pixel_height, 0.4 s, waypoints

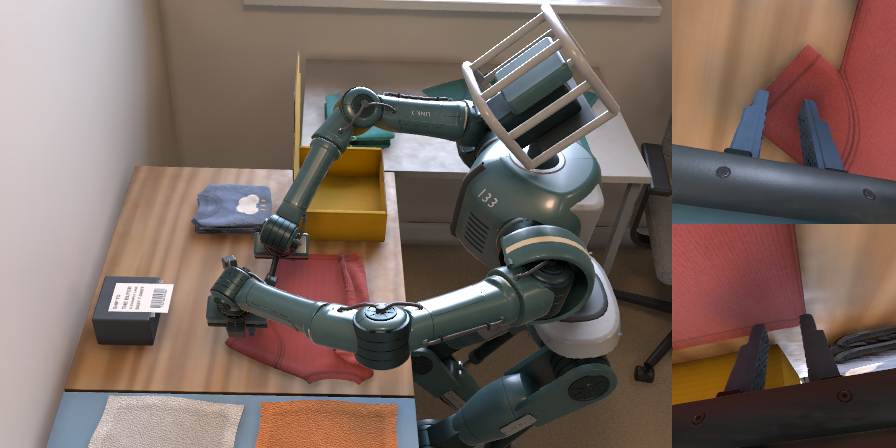R -78 1191 1256, 0 82 58, -100 0 1, 28. L -149 1188 1039, 0 93 37, 100 1 -1, 28. Base. Camera 1220, 2 66 75, 100 -3 0

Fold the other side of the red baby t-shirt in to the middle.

R282256022501500499500 L241329026 B500500500
